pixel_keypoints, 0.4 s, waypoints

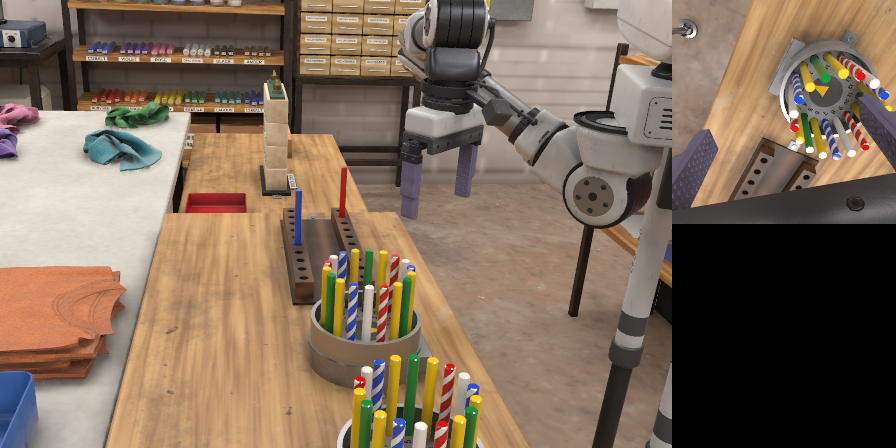R 132 -35 935, -5 92 38, -68 25 -69, 110. Base. Camera 555, 4 -93 -37

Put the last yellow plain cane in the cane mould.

done
